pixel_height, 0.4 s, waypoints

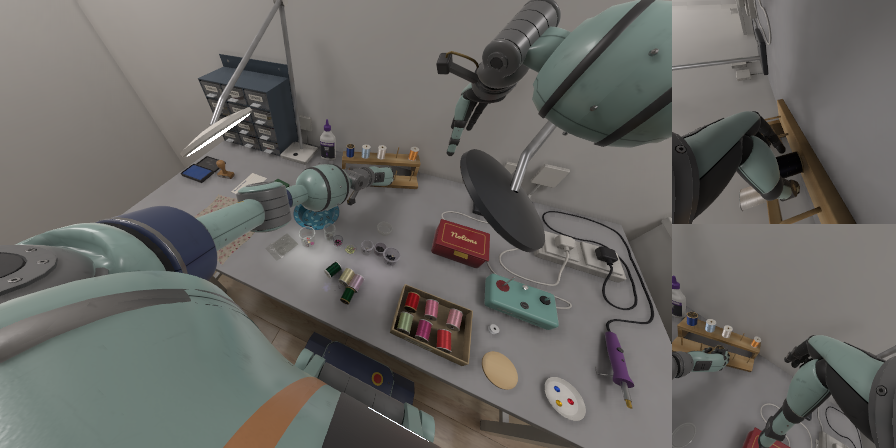R 267 275 470, 0 100 0, 42 0 91, 96, tips 15 -12 123, 21 106 124, 4 106 125, -13 107 122. L 167 561 686, 9 48 87, -99 1 10, 29, tips 15 -17 124, 15 -77 126, 6 -43 73, -10 -40 65. Camera 601, 0 78 62, 100 1 0

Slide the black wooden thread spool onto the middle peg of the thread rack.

R454135326 L380175043500499500499t500501500i500500500m500500500r500500501
